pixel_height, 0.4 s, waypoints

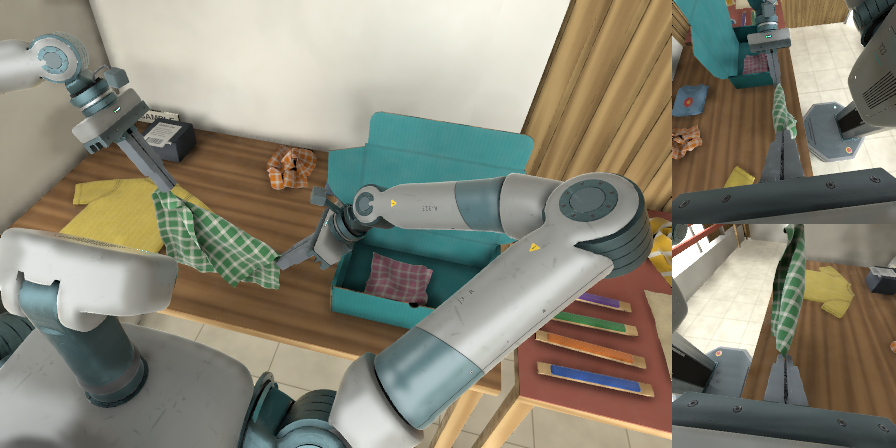R -82 705 600, -67 73 13, 24 4 97, 2. L -300 547 650, 49 86 -15, -23 -4 -97, 1. Base. Camera 840, 2 70 71, 100 -3 0

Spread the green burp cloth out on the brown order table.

R287269124498498498503 L167195271499501499499 B500500500
